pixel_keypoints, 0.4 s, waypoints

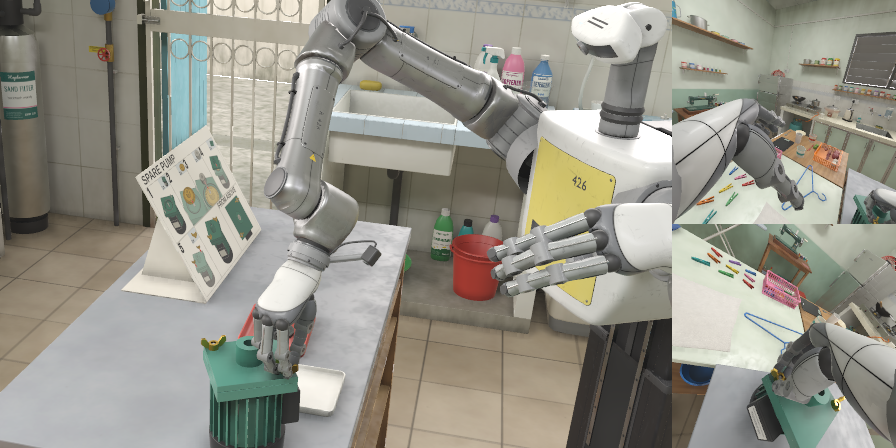R -72 206 1196, -6 93 37, -56 28 -78, 11, tips 16 35 135, 26 62 136, 7 62 136, -10 43 71. L 199 40 808, -71 39 59, 66 10 74, 104, tips 9 10 133, 25 -112 135, 7 -113 135, -11 -113 131. Base. Camera 818, 6 -92 -38

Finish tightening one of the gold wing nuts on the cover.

R454599500455703497446712504t502522493i499492497m499491496r500500497 L809489500 B500500500
